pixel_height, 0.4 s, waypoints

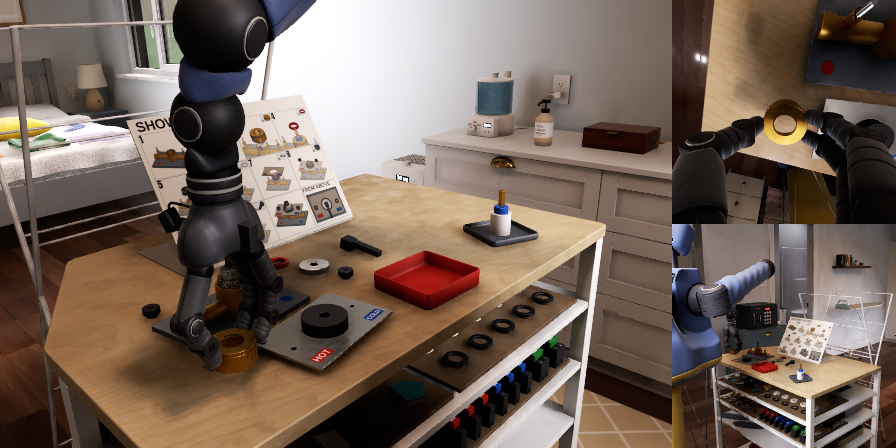R -138 356 610, 0 100 1, 52 -1 85, 49, tips 0 -36 176, 15 36 178, -15 34 178. Camera 420, -1 33 94, 100 4 0

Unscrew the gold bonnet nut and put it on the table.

R233359038499507500485t500519494i500485496m500485496
